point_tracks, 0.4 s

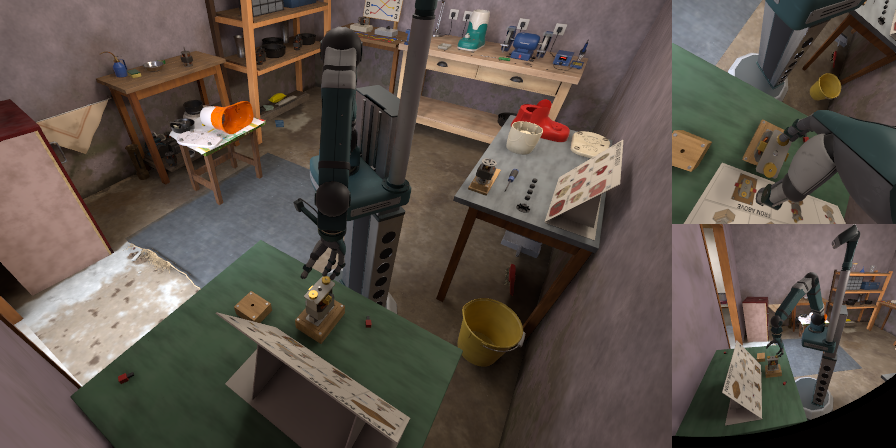R -48 127 870, -48 84 24, 60 12 79, 82, tips 15 2 124, 24 91 126, 7 105 125. Base. Camera 883, 2 -75 -67
0: (339.1, 233.4, 0.842)
1: (302.9, 272.8, 0.830)
2: (328.6, 273.0, 0.910)
3: (0.015, 0.002, 0.124)
4: (0.024, 0.091, 0.126)
5: (0.007, 0.105, 0.125)
base: (0.000, 0.000, 0.000)

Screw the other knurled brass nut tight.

0: (330.3, 230.6, 0.854)
1: (318.1, 281.3, 0.819)
2: (326.4, 273.1, 0.912)
5: (0.006, 0.091, 0.126)
